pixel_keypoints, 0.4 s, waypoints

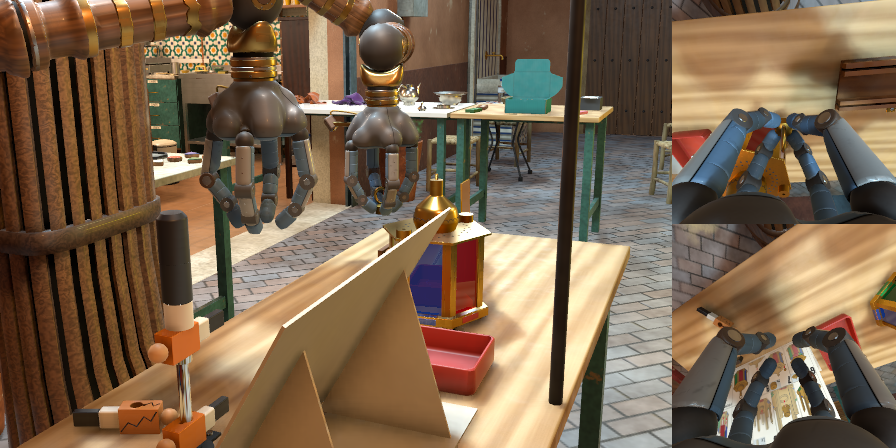R -102 -12 1021, 2 97 25, 99 2 -16, 40, tips 0 -30 179, 30 0 179, 0 30 179, -30 0 179. L 86 -38 1403, 2 97 24, -25 -23 94, 20, tips 0 19 179, 20 0 178, 1 -20 179, -19 0 179. Base. Camera 474, -2 -97 -24

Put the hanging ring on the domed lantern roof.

R420353499405485499443486500t500500500i500500500m500500500r501500500 L562318456556418450566421464t500489494i483500491m498520489r518500490 B500500500
